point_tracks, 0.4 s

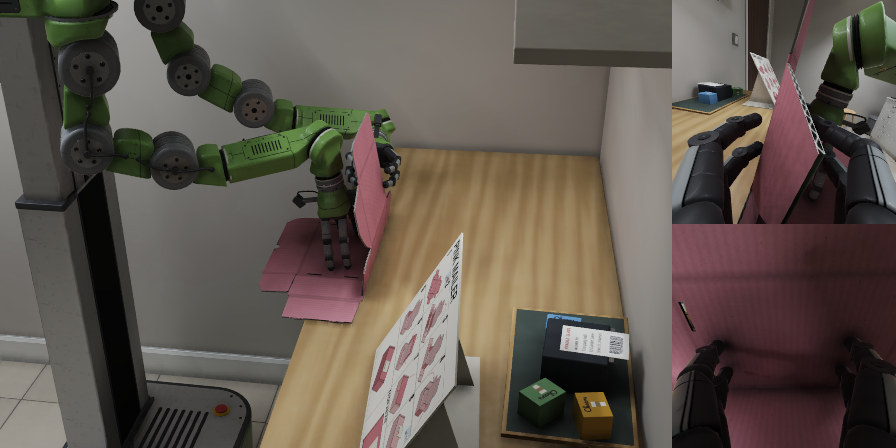R 19 50 2096, 20 87 44, 19 -48 86, 126, tips 18 -74 147, 18 75 146, -18 70 148, -18 -72 148. L 81 -109 2120, -7 52 -85, -100 -9 3, 49, tips 18 33 147, 18 -33 147, -18 -31 146, -18 33 147. Base. Camera 1931, -3 -88 -48
0: (332.6, 197.6, 2.043)
1: (337.7, 262.8, 2.033)
2: (349.5, 229.9, 2.159)
3: (0.018, -0.074, 0.147)
4: (0.018, 0.075, 0.146)
5: (-0.018, 0.070, 0.148)
6: (-0.018, -0.072, 0.148)
10: (373.4, 149.8, 2.223)
11: (355.9, 172.8, 2.121)
12: (386.8, 175.5, 2.119)
13: (0.018, 0.033, 0.147)
14: (0.018, -0.033, 0.147)
15: (-0.018, -0.031, 0.146)
16: (-0.018, 0.033, 0.147)
base: (0.000, 0.000, 0.000)

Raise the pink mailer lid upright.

0: (318.4, 204.0, 2.054)
1: (336.7, 265.3, 2.040)
2: (347.3, 233.6, 2.158)
3: (0.018, -0.069, 0.149)
4: (0.018, 0.069, 0.148)
5: (-0.018, 0.073, 0.147)
6: (-0.018, -0.074, 0.147)
10: (363.0, 153.7, 2.235)
11: (341.9, 180.0, 2.142)
12: (372.1, 178.6, 2.129)
14: (0.018, -0.033, 0.146)
15: (-0.018, -0.028, 0.146)
